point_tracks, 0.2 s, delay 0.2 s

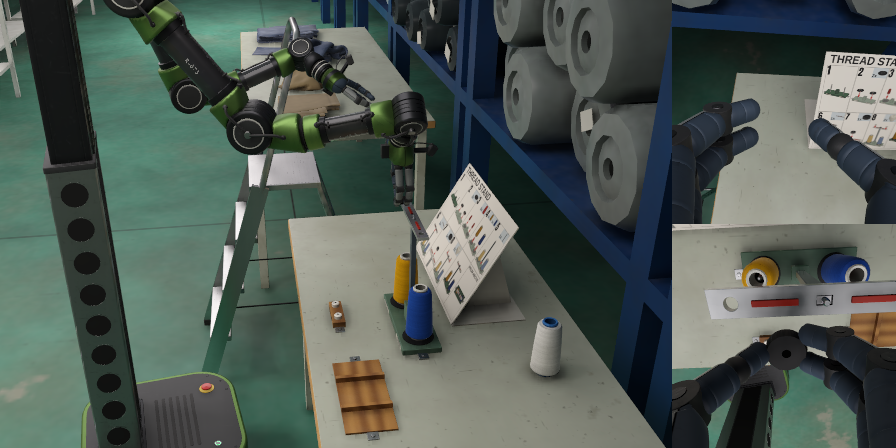R 151 -65 1782, 2 90 44, 17 43 -89, 20, tips 0 -19 145, 12 19 146, -12 18 147. L 93 -348 2167, 83 48 28, 6 43 -90, 36, tips 0 27 146, 12 -26 146, -12 -26 147. Base. Camera 1802, -2 -90 -44
0: (399.7, 147.5, 1.729)
1: (396.9, 192.2, 1.800)
2: (401.0, 198.9, 1.764)
3: (0.000, -0.019, 0.145)
4: (0.012, 0.019, 0.146)
5: (-0.012, 0.018, 0.147)
10: (332.7, 79.3, 2.133)
11: (368.4, 104.4, 2.142)
12: (366.6, 98.9, 2.192)
13: (0.000, 0.027, 0.146)
14: (0.012, -0.026, 0.146)
15: (-0.012, -0.026, 0.147)
base: (0.000, 0.000, 0.000)

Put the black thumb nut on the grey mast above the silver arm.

0: (415.3, 155.9, 1.706)
1: (412.0, 202.3, 1.768)
2: (416.0, 206.5, 1.747)
3: (0.000, -0.008, 0.140)
4: (0.012, 0.009, 0.143)
5: (-0.012, 0.007, 0.143)
10: (332.8, 79.4, 2.133)
11: (368.5, 104.5, 2.141)
12: (366.7, 98.9, 2.192)
13: (0.000, 0.027, 0.145)
